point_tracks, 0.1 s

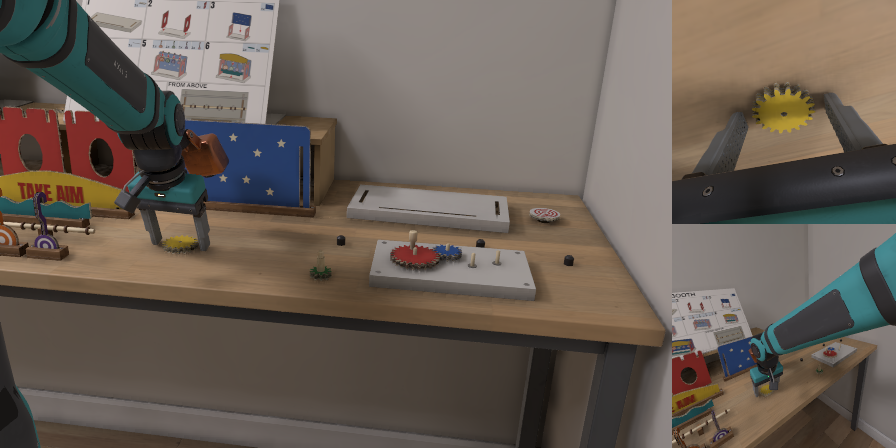R -261 25 1073, 4 79 61, -97 -11 21, 77. Camera 1210, 2 -93 -36
0: (164.1, 178.2, 0.999)
1: (205.9, 241.3, 1.062)
2: (152.5, 234.7, 1.083)

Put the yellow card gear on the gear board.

0: (164.1, 178.1, 1.000)
1: (198.3, 240.2, 1.065)
2: (159.8, 235.5, 1.080)
